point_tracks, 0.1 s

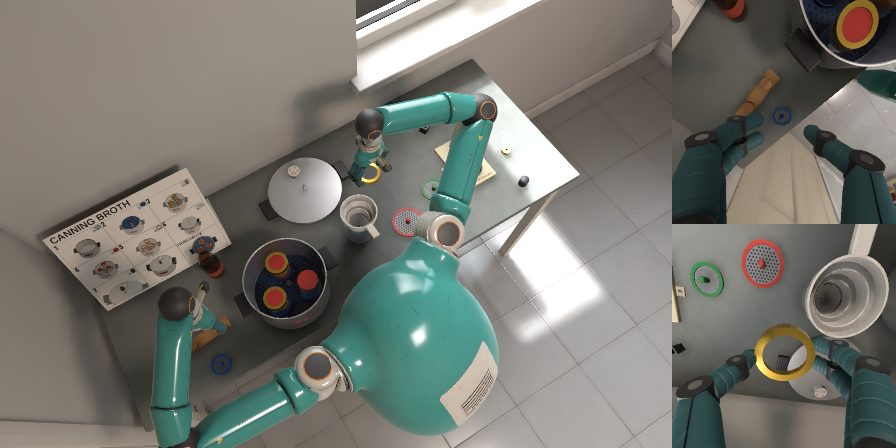R 94 -149 1383, 6 39 92, -75 63 -22, 57, tips 0 -37 145, 12 37 146, -12 36 146. L -319 258 1220, 5 40 92, 96 23 -15, 43, tips 0 31 145, 12 -30 146, -12 -30 146. Base. Camera 1424, -5 -40 -92
0: (368.3, 148.4, 1.272)
1: (378.0, 162.6, 1.391)
2: (358.3, 178.9, 1.374)
3: (0.000, -0.037, 0.145)
4: (0.012, 0.037, 0.146)
5: (-0.012, 0.036, 0.146)
10: (192.9, 315.0, 1.110)
11: (219.7, 329.0, 1.215)
12: (196.5, 322.3, 1.225)
13: (0.000, 0.031, 0.145)
14: (0.012, -0.030, 0.146)
15: (-0.012, -0.030, 0.146)
base: (0.000, 0.000, 0.000)

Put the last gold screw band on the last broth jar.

0: (355.9, 166.1, 1.254)
1: (362.2, 179.8, 1.373)
2: (350.4, 196.3, 1.354)
3: (0.000, -0.012, 0.138)
4: (0.012, 0.016, 0.142)
5: (-0.012, 0.017, 0.142)
10: (192.8, 315.2, 1.109)
11: (219.7, 329.1, 1.215)
12: (196.3, 322.4, 1.224)
